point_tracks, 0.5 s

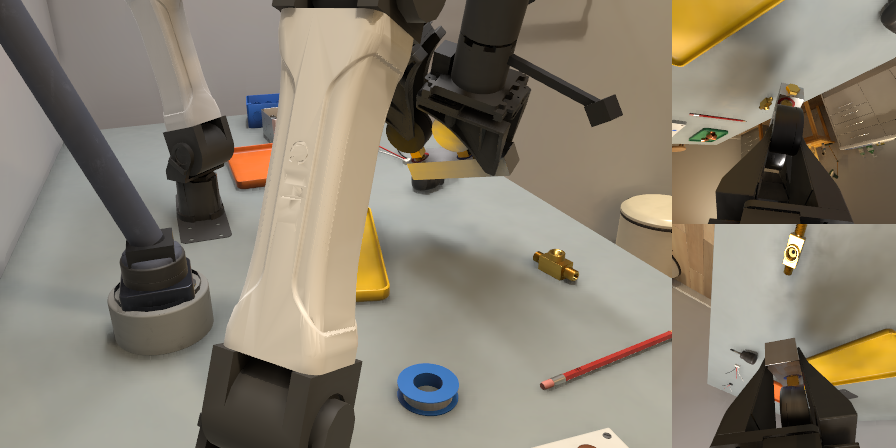R 184 -76 696, -4 67 74, -52 62 -59, 32. L 89 -119 731, 67 71 21, 48 -62 62, 26. Camera 351, -4 -91 -41
0: (524.3, 66.2, 0.607)
1: (504.4, 144.3, 0.711)
2: (487.9, 169.5, 0.681)
10: (342.6, 46.5, 0.706)
11: (416.9, 113.9, 0.745)
12: (401.4, 134.3, 0.717)

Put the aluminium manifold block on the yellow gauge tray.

0: (526.8, 65.9, 0.607)
1: (504.0, 145.0, 0.710)
2: (490.4, 165.5, 0.686)
10: (372.2, 27.0, 0.714)
11: (423.2, 117.5, 0.727)
12: (394.6, 128.9, 0.734)
